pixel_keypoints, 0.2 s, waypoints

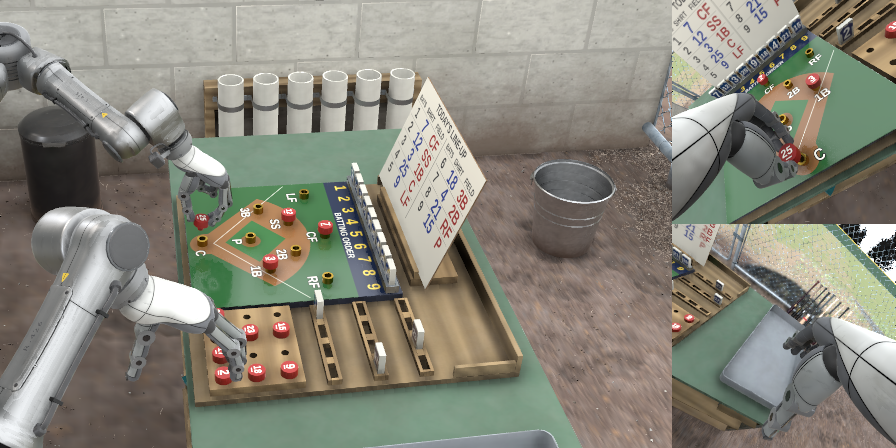R -189 172 1222, -5 82 57, 98 -6 18, 104, tips 9 -10 133, 25 112 135, 7 113 135, -11 113 131. L -259 -15 1914, -18 82 54, -97 -5 -25, 22, tips 15 -31 134, 25 -69 136, 7 -68 135, -11 -47 60. Base. Camera 2039, 5 -82 -57

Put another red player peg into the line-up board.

R344592500t500500500 L373409499360487500373488498t499480494i498511497m500510496r500501500 B500500500
